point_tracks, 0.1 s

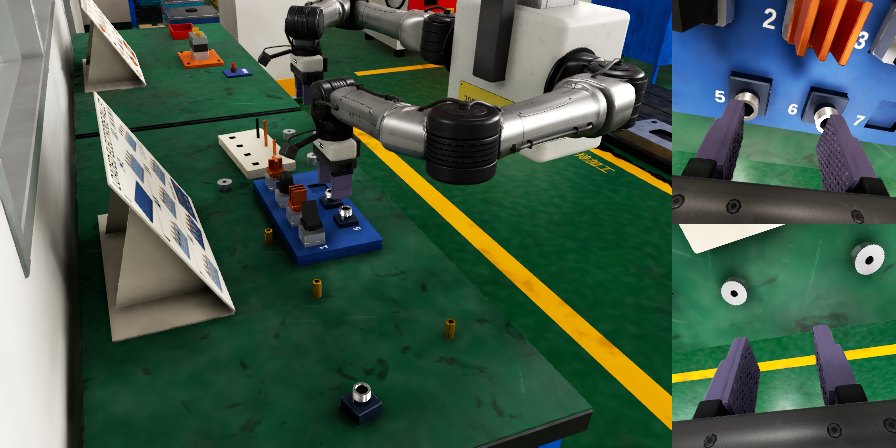R -71 -313 1485, -1 86 51, -36 -48 80, 46. L -3 -78 1193, 0 86 51, -38 -47 80, 60. Base. Camera 630, 0 -86 -51
0: (305.1, 44.8, 1.424)
1: (310.4, 98.7, 1.459)
2: (301.9, 90.4, 1.512)
10: (333.5, 125.4, 1.133)
11: (325.9, 174.9, 1.225)
12: (341.2, 191.8, 1.162)
base: (0.000, 0.000, 0.000)

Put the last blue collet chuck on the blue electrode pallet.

0: (305.3, 45.0, 1.424)
1: (310.6, 98.9, 1.459)
2: (302.0, 90.6, 1.511)
10: (338.1, 136.2, 1.079)
11: (329.8, 187.4, 1.171)
12: (347.1, 205.5, 1.108)
